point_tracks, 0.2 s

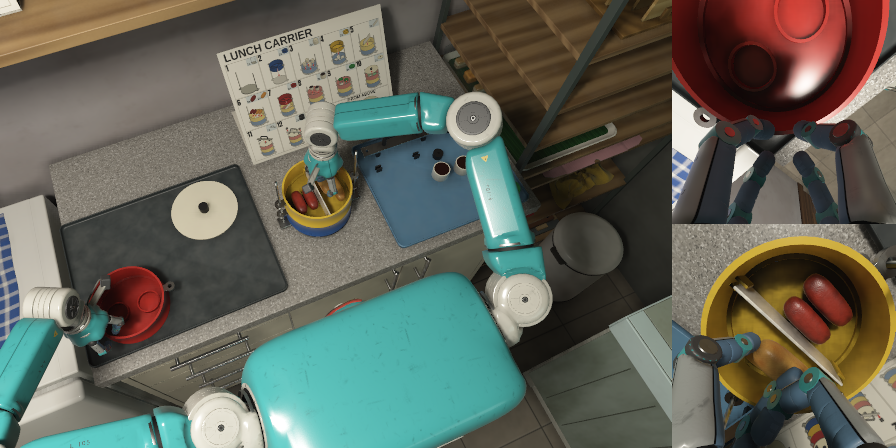R -28 -101 1191, -1 44 90, -41 -82 39, 64, tips 0 -35 123, -17 0 78, 0 43 124, 11 0 102. L -490 234 1078, 2 42 91, 92 -37 16, 27, tips 0 20 123, 20 0 123, 0 -21 123, -21 0 123. Base. Camera 1156, 0 -44 -90
0: (322.1, 151.1, 1.082)
1: (330.3, 194.4, 1.174)
2: (315.6, 166.0, 1.207)
3: (0.000, -0.035, 0.123)
4: (-0.017, 0.000, 0.078)
5: (0.000, 0.043, 0.124)
6: (0.011, 0.000, 0.102)
10: (76.9, 319.2, 0.970)
11: (114.8, 328.9, 1.082)
12: (92.7, 337.9, 1.075)
13: (0.000, 0.020, 0.123)
14: (0.020, 0.000, 0.123)
15: (0.000, -0.021, 0.123)
16: (-0.021, 0.000, 0.123)
base: (0.000, 0.000, 0.000)

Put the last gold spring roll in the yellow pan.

0: (323.5, 155.6, 1.095)
1: (330.1, 195.6, 1.189)
2: (318.1, 172.2, 1.216)
3: (0.000, -0.031, 0.122)
4: (-0.018, 0.000, 0.079)
5: (0.000, 0.037, 0.123)
6: (0.014, 0.000, 0.099)
10: (77.0, 319.2, 0.979)
11: (114.6, 328.8, 1.092)
12: (92.7, 337.8, 1.084)
14: (0.021, 0.000, 0.123)
15: (0.000, -0.020, 0.123)
